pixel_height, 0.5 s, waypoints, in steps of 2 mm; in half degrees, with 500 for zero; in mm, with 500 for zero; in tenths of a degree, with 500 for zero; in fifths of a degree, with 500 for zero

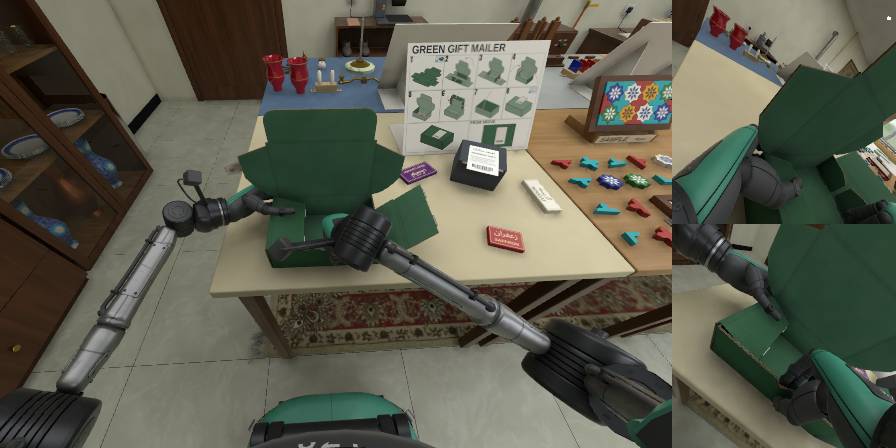R -2 441 278, -1 100 -1, -18 0 98, 2, tips 15 36 124, 20 53 125, 4 52 123, -13 49 121, -27 51 109. L -102 420 397, 95 28 -11, -9 -8 -99, 37, tips 23 -25 124, 21 -77 126, 4 -77 126, -13 -101 122, -27 -90 109. Base. Head -3 43. Camera 1282, 1 77 63, 100 -1 0

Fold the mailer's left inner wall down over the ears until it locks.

R333246436500500500524t500490500i501513501m500514501r500518500l500518500 L291207428501500499499t493502500i500503500m500504499r500499499l500500500 B500500500 E501500
